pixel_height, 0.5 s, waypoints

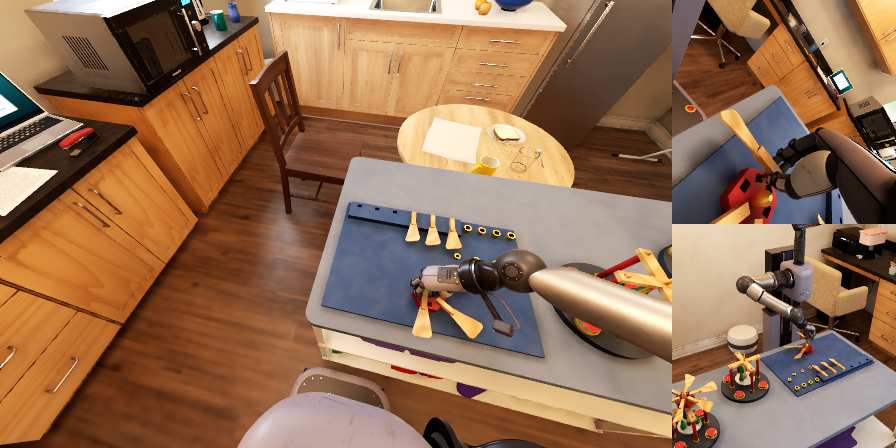R 204 535 197, 2 100 8, -96 -1 27, 7, tips 12 30 105, 19 49 106, 4 50 105, -9 36 47. Base. Camera 606, 0 81 59, 100 0 0

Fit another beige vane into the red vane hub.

R433301066498500500493t502518493i499490497m500492496r500500500 B500500500
